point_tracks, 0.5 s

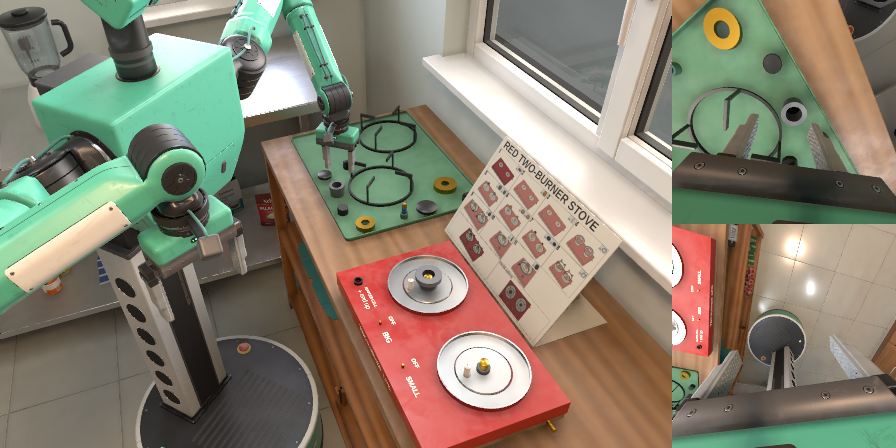R -181 87 798, 5 76 65, -73 48 -49, 110. L 10 -164 1634, 6 76 65, -91 -22 34, 62. Base. Camera 1055, -6 -76 -65
0: (183.3, 220.0, 0.719)
1: (241.1, 261.9, 0.830)
2: (161.8, 312.4, 0.766)
10: (336.0, 127.7, 1.556)
11: (325.5, 162.0, 1.648)
12: (352.0, 167.2, 1.620)
base: (0.000, 0.000, 0.000)

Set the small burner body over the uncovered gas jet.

0: (184.5, 219.8, 0.720)
1: (242.1, 261.8, 0.830)
2: (162.9, 312.3, 0.766)
10: (332.7, 137.2, 1.599)
11: (322.6, 170.0, 1.691)
12: (348.4, 175.4, 1.663)
